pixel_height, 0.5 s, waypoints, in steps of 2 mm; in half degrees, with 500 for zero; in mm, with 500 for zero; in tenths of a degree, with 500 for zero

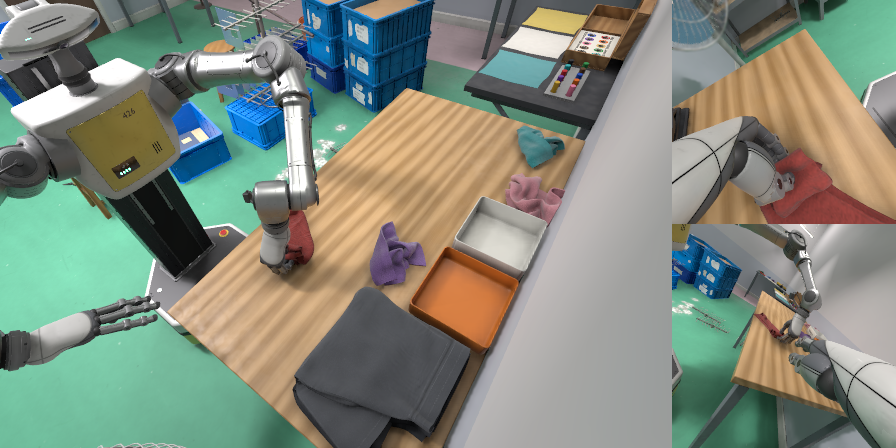R -518 682 265, 17 98 12, 81 -21 55, 39, tips 30 105 101, 29 155 104, 5 166 110, -18 153 110. L -198 779 528, 18 89 43, 35 -46 81, 7, tips 18 -43 131, 24 -64 134, 7 -67 134, -11 -65 131. Base. Camera 1601, -5 78 63, 100 7 0

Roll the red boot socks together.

R113337460500500500501t500499501i500500500m500500500r500503496 L284252411507500497493t500491497i499507498m500503499r500503500 B500500500
